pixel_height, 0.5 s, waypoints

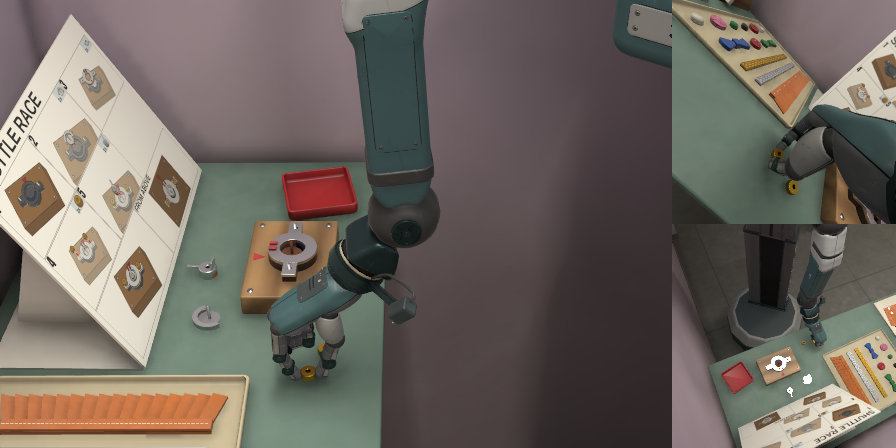R -68 839 839, 1 100 0, -100 1 -3, 6, tips 15 32 124, 16 61 126, 7 45 62. Base. Camera 861, -3 60 80, 100 4 0

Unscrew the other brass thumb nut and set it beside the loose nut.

R308373013500500500502t500497500i500503500m500500500
